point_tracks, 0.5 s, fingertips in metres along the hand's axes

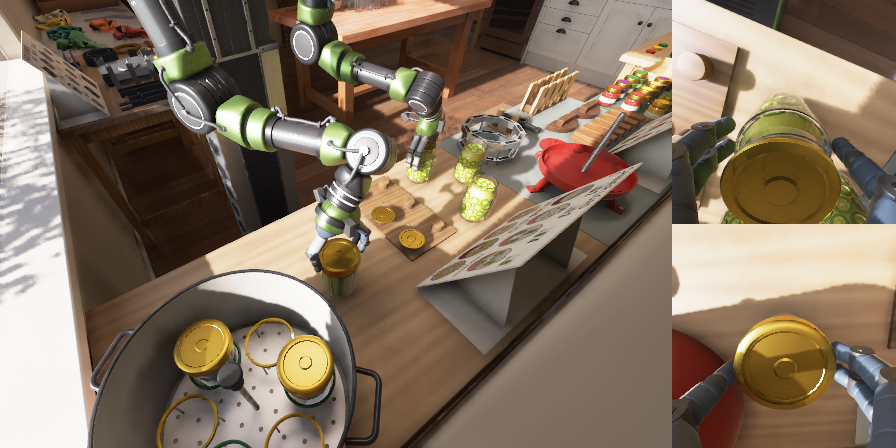R 5 64 648, 2 68 73, 83 -42 37, 84, tips 0 -50 145, 12 50 146, -12 51 146. L 265 -207 950, 1 68 73, 64 -57 52, 92, tips 0 55 146, 12 -54 147, -12 -54 146. Base. Camera 641, -2 -68 -73
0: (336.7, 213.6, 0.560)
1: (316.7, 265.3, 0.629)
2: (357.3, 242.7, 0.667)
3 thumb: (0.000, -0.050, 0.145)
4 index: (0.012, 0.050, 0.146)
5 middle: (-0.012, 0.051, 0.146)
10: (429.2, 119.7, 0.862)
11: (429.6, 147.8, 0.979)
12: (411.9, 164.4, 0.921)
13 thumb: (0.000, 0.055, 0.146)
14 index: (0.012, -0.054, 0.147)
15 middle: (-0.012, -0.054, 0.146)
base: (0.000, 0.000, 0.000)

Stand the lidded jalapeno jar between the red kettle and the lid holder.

0: (337.4, 213.3, 0.559)
1: (322.9, 273.7, 0.614)
2: (351.1, 235.2, 0.681)
3 thumb: (0.000, -0.059, 0.145)
4 index: (0.012, 0.057, 0.146)
5 middle: (-0.012, 0.058, 0.146)
10: (429.3, 119.9, 0.862)
11: (427.2, 150.3, 0.970)
12: (414.8, 161.9, 0.930)
13 thumb: (0.000, 0.035, 0.145)
14 index: (0.012, -0.036, 0.147)
15 middle: (-0.012, -0.035, 0.146)
